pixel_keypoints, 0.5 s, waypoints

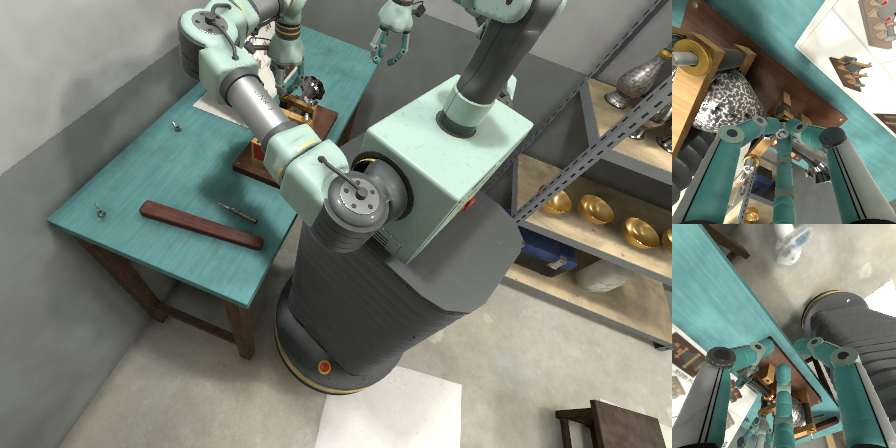R 137 -482 937, -18 53 83, 10 85 -52, 28, tips 0 -22 147, 19 11 147, -19 11 147. L -144 -374 897, -18 53 83, -72 -64 25, 10, tips 0 11 148, 13 -7 145, -12 -7 146. Base. Camera 1522, 18 -53 -83

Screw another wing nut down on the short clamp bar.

R560184499545243499547258499t500500499i499499500m500500500 L451233500450295502446300498t500484492i485508491m518510490 B500500500
